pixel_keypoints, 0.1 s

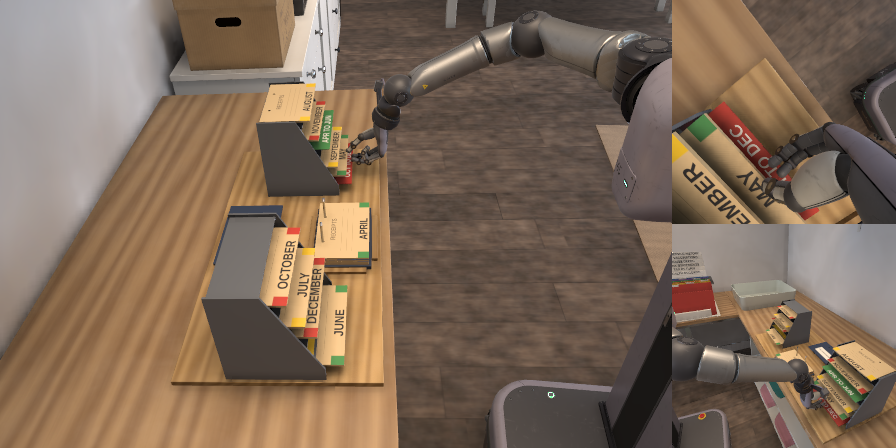R 42 -172 1361, -85 38 37, 52 67 53, 10, tips 13 28 104, 20 50 105, 5 51 105, -8 33 55. Base. Camera 1561, -6 -77 -64

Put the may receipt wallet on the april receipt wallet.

R559362500513389501517398499t500500500i500500500m500499500r500500499 B500500500
